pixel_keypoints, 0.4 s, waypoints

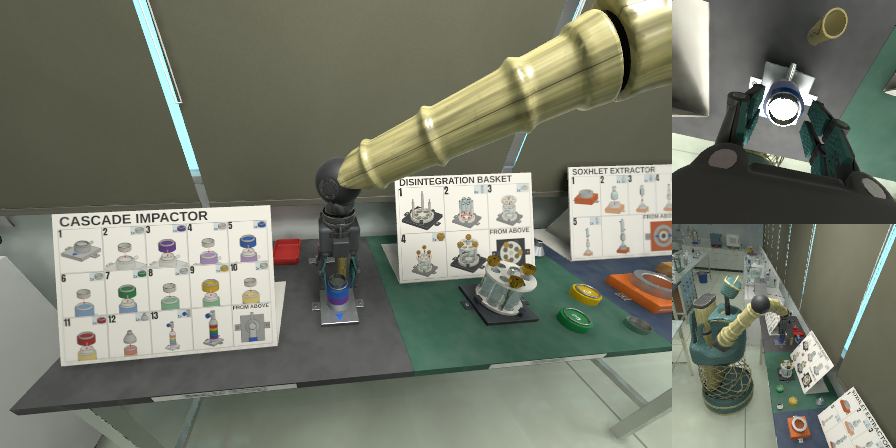R 5 122 524, 0 86 51, 100 -5 8, 58. Base. Camera 471, 0 -86 -51

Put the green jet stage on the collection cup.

R538507439512578444554573448
